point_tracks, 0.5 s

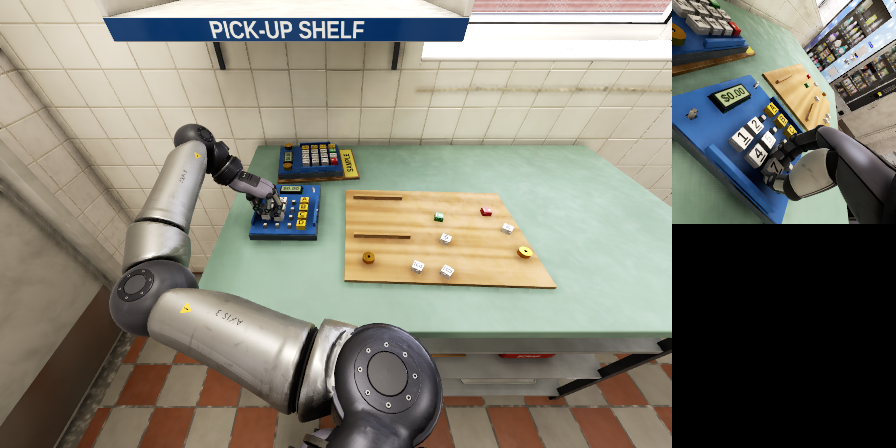R -164 -30 618, 0 71 70, 100 4 -4, 16, tips 14 25 105, 20 53 105, 5 53 105, -9 37 47. Base. Head -67 45. Camera 460, 0 -71 -70
0: (254.5, 166.2, 0.533)
1: (258.0, 209.9, 0.618)
2: (273.0, 210.4, 0.617)
3: (0.014, 0.025, 0.105)
4: (0.020, 0.053, 0.105)
5: (0.005, 0.053, 0.105)
6: (-0.009, 0.037, 0.047)
base: (0.000, 0.000, 0.000)
head: (-1.168, 0.778)

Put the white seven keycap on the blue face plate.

0: (254.9, 166.6, 0.534)
1: (257.2, 210.2, 0.619)
2: (274.5, 210.8, 0.618)
3: (0.014, 0.021, 0.105)
4: (0.020, 0.056, 0.105)
5: (0.006, 0.056, 0.104)
